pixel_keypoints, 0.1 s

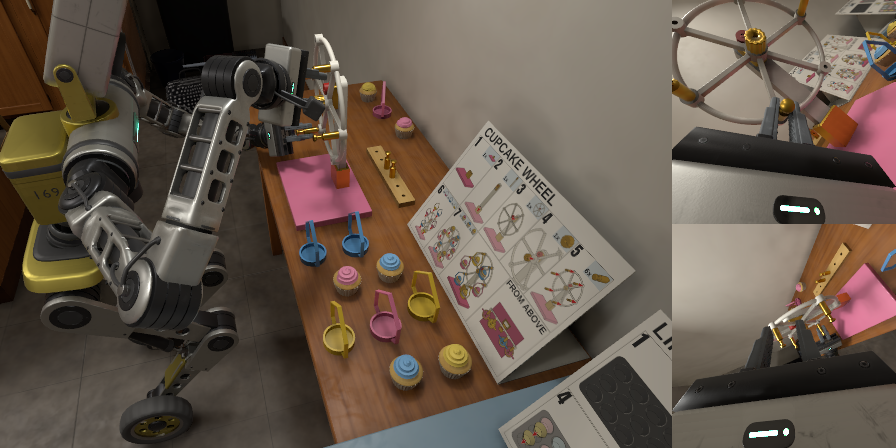R -32 -226 764, 49 -20 85, -16 93 32, 32. L -73 -231 1132, 81 4 -59, 13 96 25, 14. Base. Camera 768, 0 -72 -70

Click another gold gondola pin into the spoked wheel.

R437292500 L438365500474365499473353502 B500500500
